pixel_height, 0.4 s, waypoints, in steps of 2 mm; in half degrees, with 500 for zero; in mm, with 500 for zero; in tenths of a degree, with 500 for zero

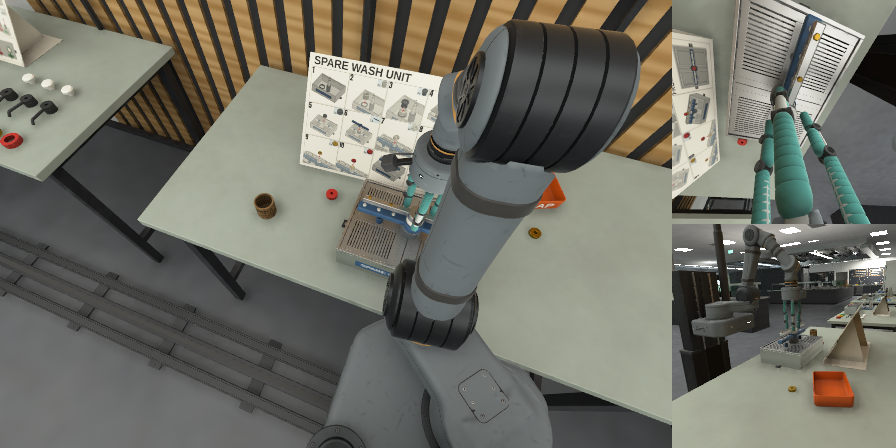R 181 601 369, 0 100 0, 63 0 -78, 54. Base. Camera 1579, 0 87 49, 100 0 0

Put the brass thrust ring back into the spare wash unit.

R445199511 B500500500
